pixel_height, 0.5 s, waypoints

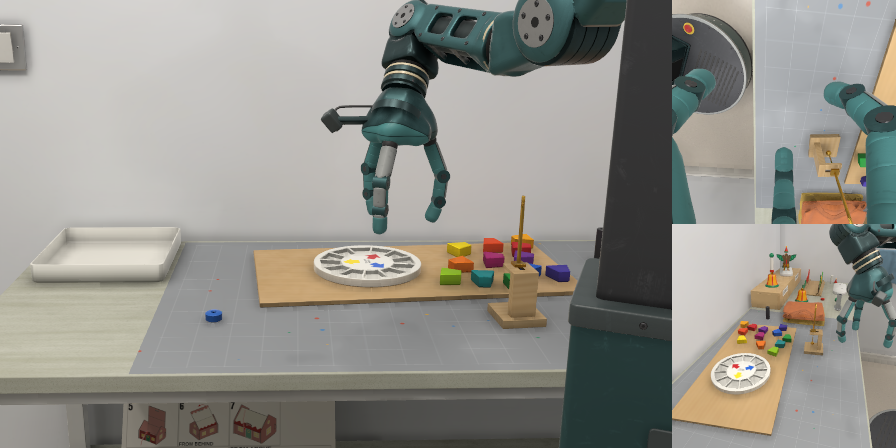R 86 283 1068, 0 100 0, 38 0 93, 92, tips 0 -70 155, 40 23 158, -40 23 158. Base. Camera 497, 0 28 96, 100 -1 0

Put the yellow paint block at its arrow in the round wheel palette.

R396207213500500500449t500516498i473484495m527484495
